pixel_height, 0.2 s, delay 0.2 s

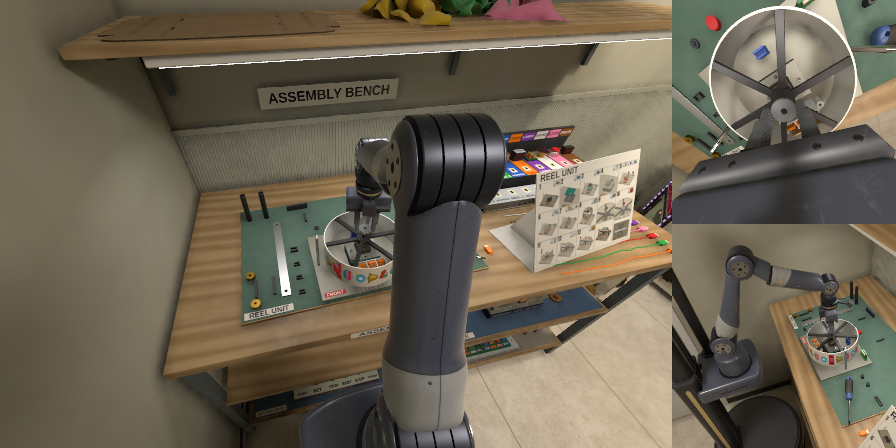R 81 533 539, -1 100 0, 100 1 -1, 35. Base. Camera 688, 0 70 72, 100 0 0

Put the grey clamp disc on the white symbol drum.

R364227147500500500489 B500500500
